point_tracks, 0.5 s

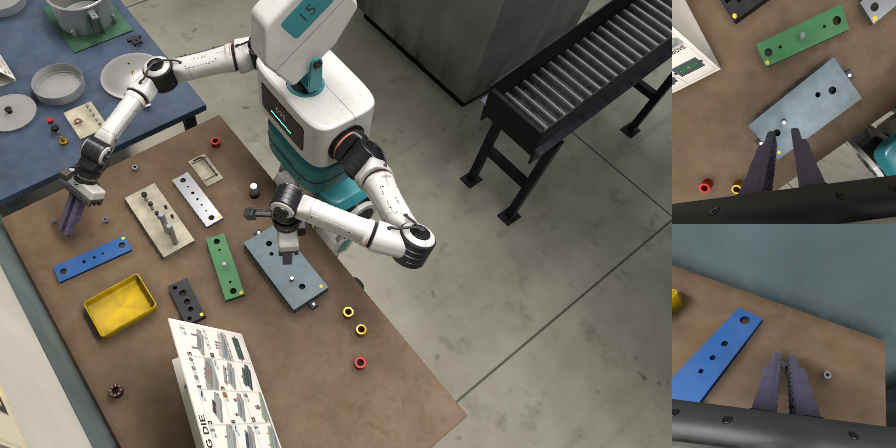R -780 13 1577, -47 82 32, -79 -55 27, 11. L -128 81 1425, -7 52 85, -12 -85 51, 23. Base. Camera 1453, 7 -51 -86
0: (78.7, 192.5, 1.538)
1: (69.1, 230.4, 1.572)
2: (62.0, 224.4, 1.581)
10: (285.7, 231.0, 1.323)
11: (285.3, 247.0, 1.436)
12: (286.5, 261.3, 1.415)
base: (0.000, 0.000, 0.000)

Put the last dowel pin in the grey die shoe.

0: (77.3, 189.8, 1.528)
1: (66.3, 226.9, 1.564)
2: (61.7, 223.1, 1.569)
